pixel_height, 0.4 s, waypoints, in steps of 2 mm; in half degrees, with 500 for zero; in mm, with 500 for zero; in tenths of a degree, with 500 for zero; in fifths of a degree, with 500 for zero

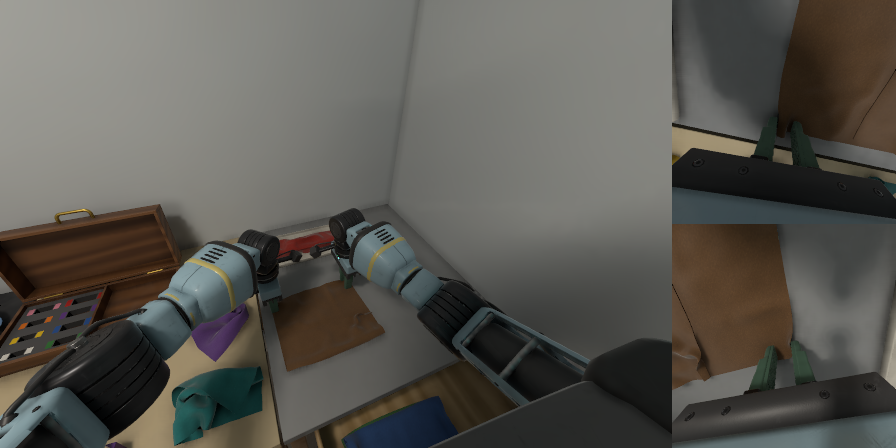R 29 585 492, 0 100 -1, -40 1 92, 21. L -171 585 413, 0 100 1, 39 0 -92, 20. Base. Head -17 37. Camera 1419, 0 60 80, 100 0 0

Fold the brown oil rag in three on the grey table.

R345281415500500500494 L273304415500499500494 B500500500
